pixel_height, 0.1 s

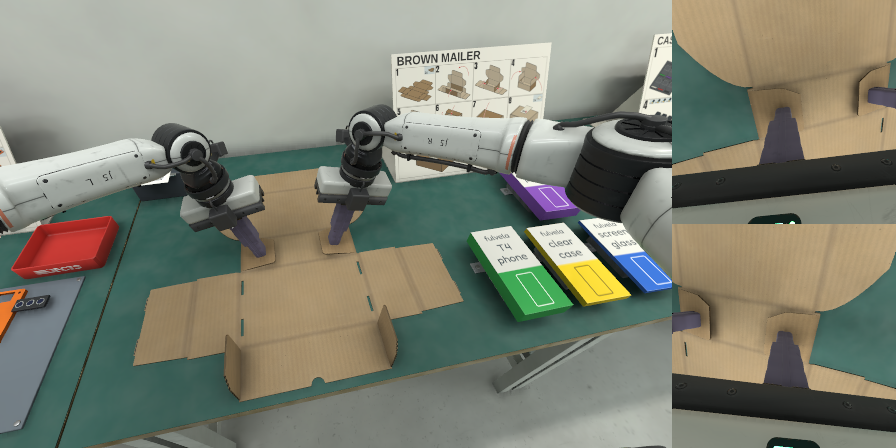R -3 496 411, -24 97 -4, 95 24 19, 0. L -159 497 379, 23 97 4, 95 -24 19, 0. Base. Camera 520, 0 74 67, 100 0 0

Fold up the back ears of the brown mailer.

R334238018500500502501 L259250018501500498501 B500500500
